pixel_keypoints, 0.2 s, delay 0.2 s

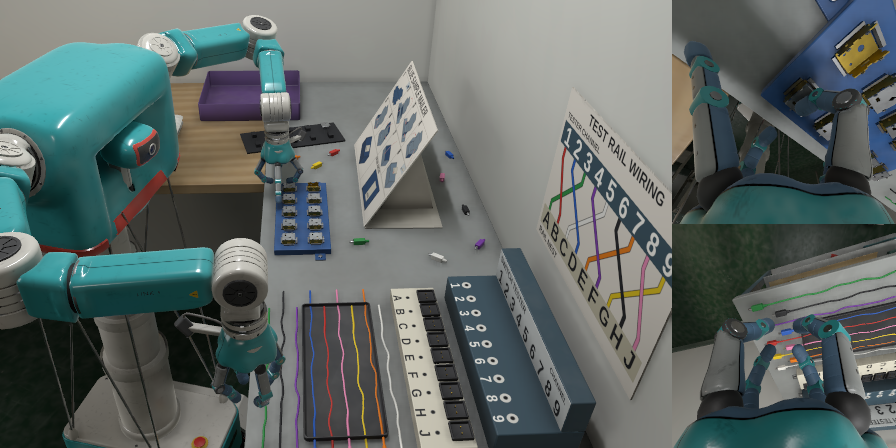R -122 235 879, -2 81 58, 83 -31 46, 33, tips 0 -23 123, 22 0 123, 0 23 123, -23 0 123. L -147 -105 1587, -1 82 58, 100 -3 6, 31, tips 0 24 110, 87 0 116, 0 -21 109, -90 0 113. Base. Camera 870, 2 -81 -58

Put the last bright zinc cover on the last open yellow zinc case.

R409654500397755499432730501t500500500i500500500m500500500r501500500 L449357526462419522440415528t500500502i509500493m500496503r495500496 B500500500
